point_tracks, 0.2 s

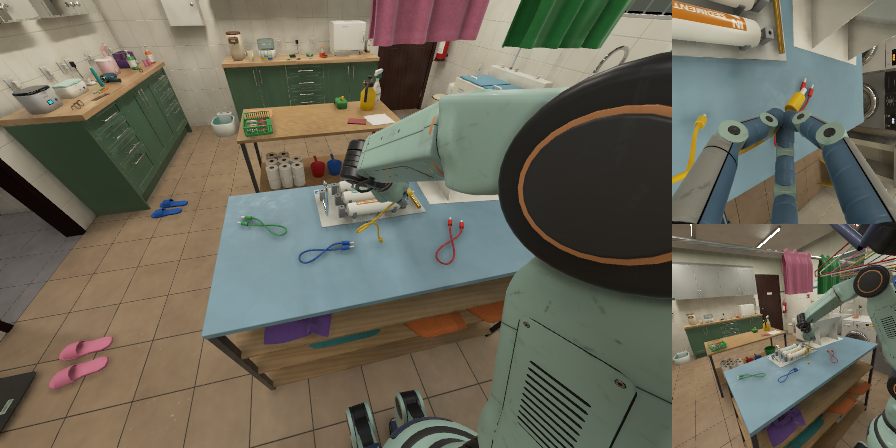R 187 -85 639, 54 12 83, 84 2 -55, 0, tips 0 -8 149, 3 3 147, -7 6 148. Base. Head -12 46. Camera 609, 0 -70 -72
0: (385.5, 182.0, 0.539)
1: (397.0, 193.5, 0.644)
2: (403.9, 193.2, 0.633)
3: (0.000, -0.008, 0.149)
4: (0.003, 0.003, 0.147)
5: (-0.007, 0.006, 0.148)
base: (0.000, 0.000, 0.000)
head: (-0.201, 0.800)

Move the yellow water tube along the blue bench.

0: (386.0, 182.0, 0.540)
1: (395.6, 193.7, 0.648)
2: (406.3, 193.2, 0.631)
3: (0.000, 0.008, 0.140)
4: (-0.012, -0.007, 0.137)
5: (0.010, -0.006, 0.137)
